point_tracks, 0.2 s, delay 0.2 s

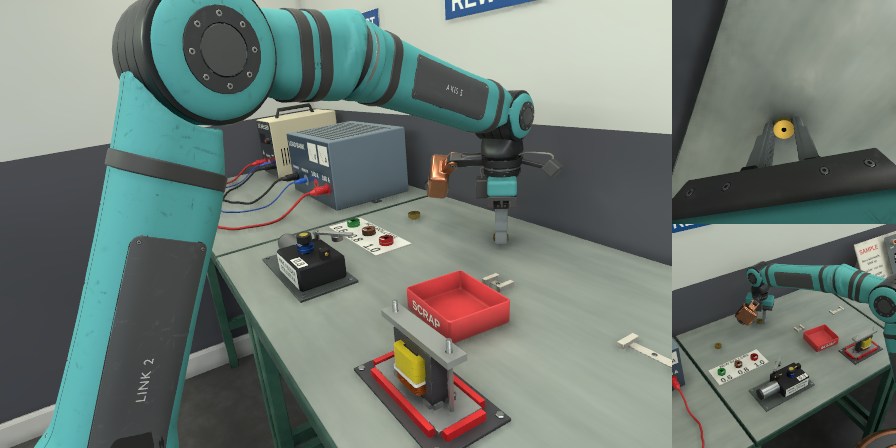R 317 20 828, 12 93 35, -32 37 -87, 26. Camera 357, -12 -93 -34
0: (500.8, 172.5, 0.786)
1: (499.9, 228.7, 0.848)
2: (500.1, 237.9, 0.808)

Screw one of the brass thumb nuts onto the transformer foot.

0: (499.8, 161.1, 0.773)
1: (499.0, 221.5, 0.823)
2: (499.1, 225.4, 0.806)
